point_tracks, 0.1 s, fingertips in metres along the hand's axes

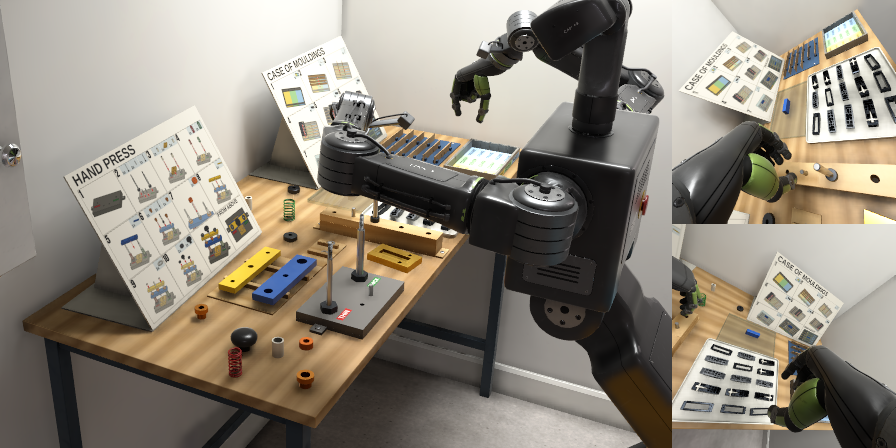R 289 -240 1893, -3 91 42, -69 -32 65, 27, tips 15 18 125, 15 76 126, 7 44 74, -10 40 66, -21 39 60. L 39 -83 1822, -2 90 43, 8 43 -90, 20, tips 15 -30 124, 21 -64 125, 4 -64 125, -13 -65 122, -27 -66 110. Base. Camera 828, 2 -90 -43
0: (473.2, 57.8, 1.842)
1: (476.6, 114.9, 1.878)
2: (459.6, 109.8, 1.908)
3 thumb: (0.015, 0.018, 0.125)
4 index: (0.015, 0.076, 0.126)
5 middle: (0.007, 0.044, 0.074)
6 ring: (-0.010, 0.040, 0.066)
7 little: (-0.021, 0.039, 0.060)
10: (355.6, 128.6, 1.770)
11: (354.5, 186.9, 1.804)
12: (352.7, 179.4, 1.839)
13 thumb: (0.015, -0.030, 0.124)
14 index: (0.021, -0.064, 0.125)
15 middle: (0.004, -0.064, 0.125)
16 ring: (-0.013, -0.065, 0.122)
17 little: (-0.027, -0.066, 0.110)
base: (0.000, 0.000, 0.000)

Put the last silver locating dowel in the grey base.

0: (473.3, 57.8, 1.842)
1: (476.7, 114.9, 1.878)
2: (459.6, 109.7, 1.908)
3 thumb: (0.016, 0.018, 0.125)
5 middle: (0.006, 0.044, 0.074)
6 ring: (-0.010, 0.040, 0.065)
7 little: (-0.021, 0.039, 0.059)
10: (355.0, 139.8, 1.780)
11: (353.8, 197.5, 1.814)
12: (352.0, 189.7, 1.850)
14 index: (0.021, -0.065, 0.125)
15 middle: (0.004, -0.065, 0.126)
17 little: (-0.028, -0.066, 0.110)
